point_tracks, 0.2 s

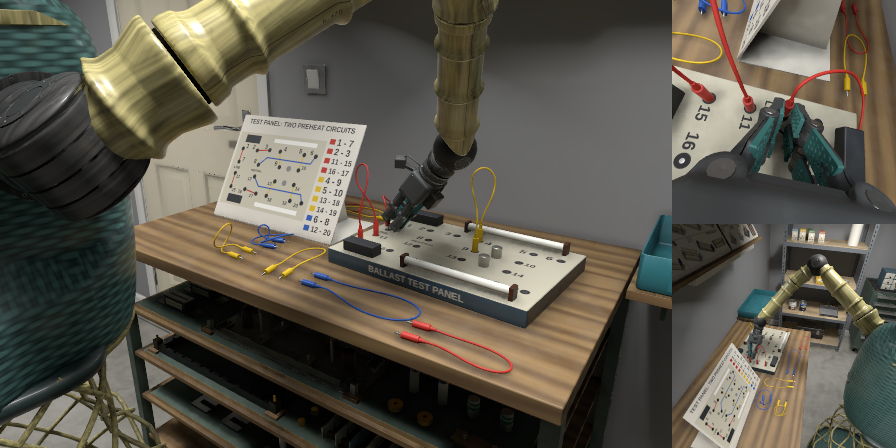R 137 -14 1180, -44 60 67, 69 -25 68, 11. Base. Camera 441, -2 -95 -33
0: (423.3, 183.4, 1.099)
1: (390.3, 218.6, 1.170)
2: (398.6, 215.3, 1.191)
base: (0.000, 0.000, 0.000)

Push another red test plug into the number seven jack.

0: (417.9, 176.8, 1.105)
1: (392.4, 217.9, 1.171)
2: (397.8, 215.9, 1.185)
base: (0.000, 0.000, -0.001)
